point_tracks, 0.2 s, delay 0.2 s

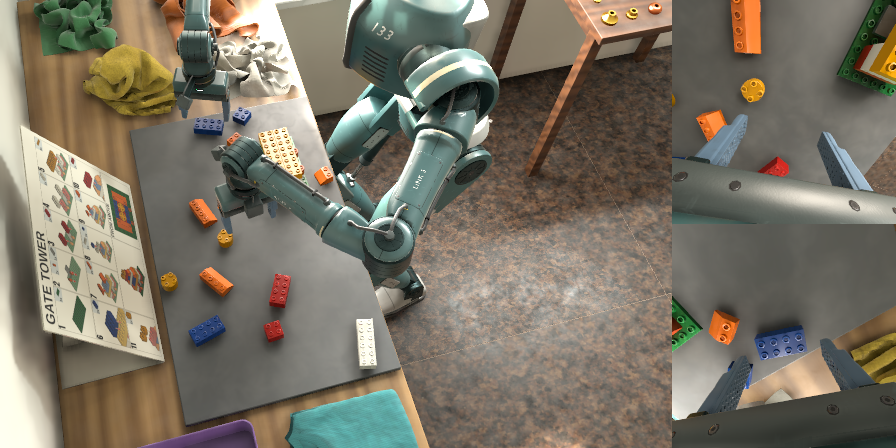R -291 -247 1648, -6 51 86, -100 -8 -2, 82. L -171 -10 1474, -4 50 86, 91 -35 24, 82. Base. Camera 1373, 5 -51 -86
0: (199.2, 75.9, 1.545)
1: (227.4, 114.3, 1.649)
2: (181.7, 110.6, 1.647)
10: (245.1, 185.0, 1.370)
11: (272.9, 209.2, 1.486)
12: (225.2, 227.0, 1.461)
base: (0.000, 0.000, 0.000)

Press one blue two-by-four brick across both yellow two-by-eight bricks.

0: (200.9, 79.3, 1.552)
1: (228.9, 117.4, 1.656)
2: (183.5, 113.6, 1.654)
10: (222.8, 232.5, 1.332)
11: (252.2, 252.5, 1.449)
12: (204.2, 274.3, 1.421)
